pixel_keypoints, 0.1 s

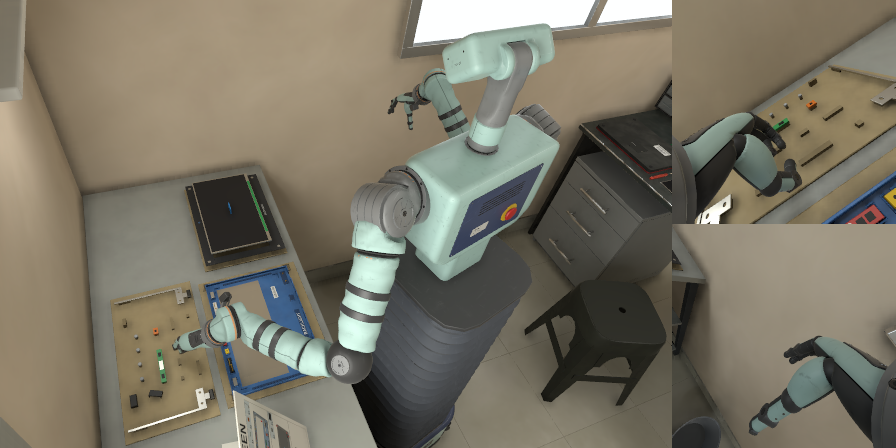R 209 -341 1626, -9 68 73, -59 -63 51, 81, tips 13 -10 103, 18 89 104, 3 90 105. L -355 302 1246, -19 43 88, 93 -21 30, 9, tips 14 -23 91, 15 -54 91, 5 -37 62. Base. Camera 2005, 9 -67 -73

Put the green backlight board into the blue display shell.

R570294500 L334680480344693481334697483t500500499i500500500m500500500 B500500500
